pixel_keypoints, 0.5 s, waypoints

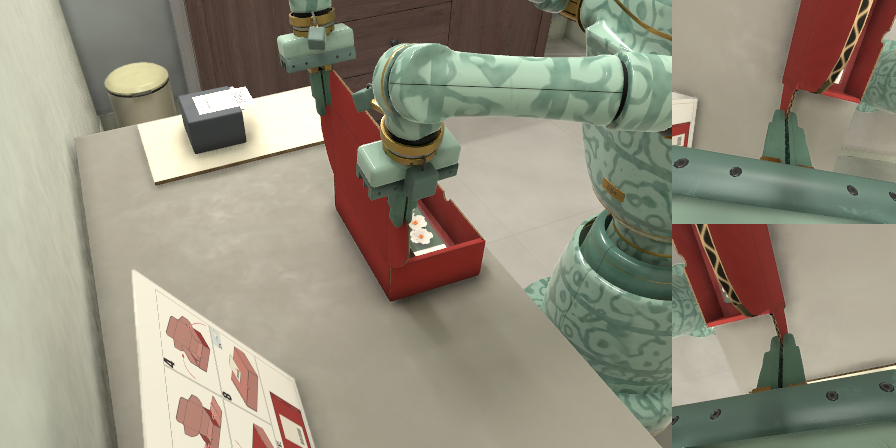R -19 -193 994, 12 84 52, -94 26 -21, 1. L 83 -12 779, 0 63 78, 93 -28 23, 1. Base. Camera 703, -3 -75 -66

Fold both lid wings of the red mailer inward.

R502216495508325496498324505 L590363534580467523574479517 B500500500
